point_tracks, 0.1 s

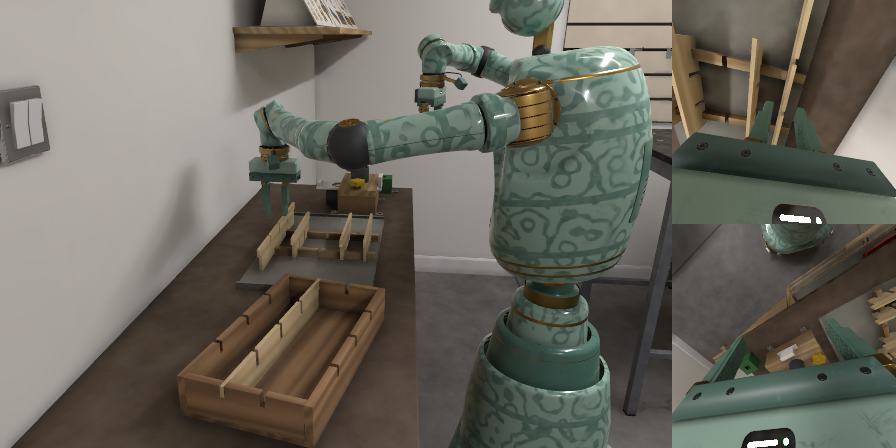R 260 -257 1497, 0 94 33, -45 29 -84, 110. L -141 -34 1278, -1 94 33, -99 -5 14, 30. Base. Camera 497, 0 -94 -33
0: (431.7, 85.7, 1.458)
1: (436.0, 126.9, 1.552)
2: (421.7, 133.9, 1.443)
10: (273.7, 158.7, 1.239)
11: (264.9, 208.1, 1.282)
12: (285.8, 209.2, 1.275)
base: (0.000, 0.000, 0.000)

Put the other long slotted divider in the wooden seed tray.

0: (431.7, 85.7, 1.458)
1: (436.1, 126.9, 1.552)
2: (421.7, 133.9, 1.442)
10: (273.5, 160.4, 1.243)
11: (264.7, 209.5, 1.286)
12: (285.4, 210.7, 1.279)
